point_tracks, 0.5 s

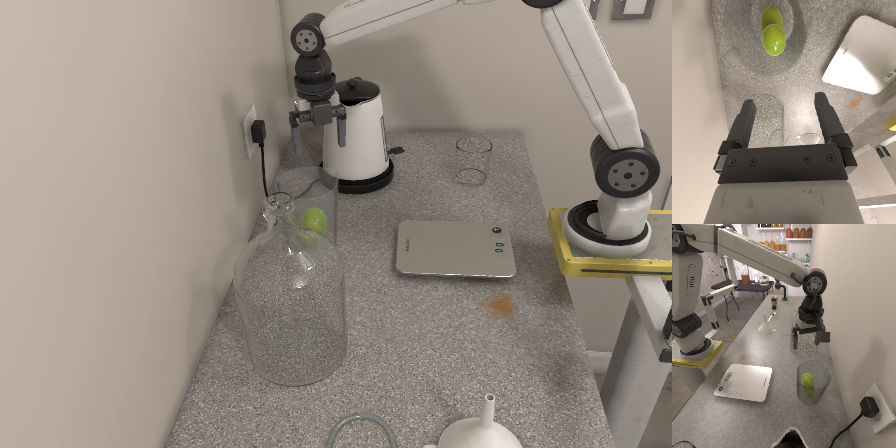R -28 -141 1018, 5 82 58, 96 -20 19, 68. Camera 720, -5 -81 -58
0: (313.8, 76.3, 0.949)
1: (294.2, 146.5, 1.010)
2: (342.9, 137.9, 1.026)

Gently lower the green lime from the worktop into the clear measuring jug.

0: (319.9, 73.0, 0.935)
1: (299.9, 144.5, 0.995)
2: (349.2, 135.8, 1.012)
